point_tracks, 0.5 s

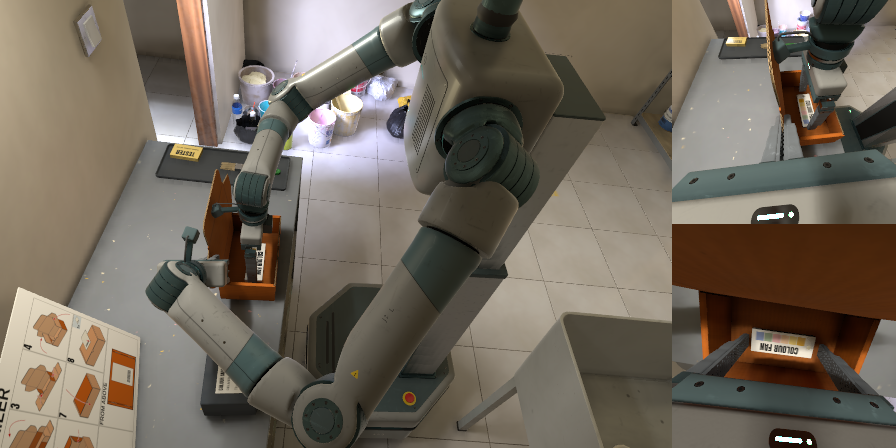R -215 86 1179, -12 63 77, -2 -78 63, 128. L -283 84 1019, -1 -9 100, 100 0 1, 2. Base. Camera 1012, 12 -64 -76
0: (252.9, 227.5, 1.087)
1: (251.2, 279.3, 1.132)
2: (256.7, 233.5, 1.226)
10: (196.4, 270.0, 0.899)
11: (216.8, 259.7, 1.019)
12: (207.0, 259.7, 1.018)
base: (0.000, 0.000, 0.000)

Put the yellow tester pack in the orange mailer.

0: (254.0, 186.0, 1.066)
1: (252.1, 238.0, 1.116)
2: (258.1, 199.4, 1.200)
10: (196.5, 270.4, 0.900)
11: (216.3, 260.2, 1.019)
12: (207.5, 260.2, 1.019)
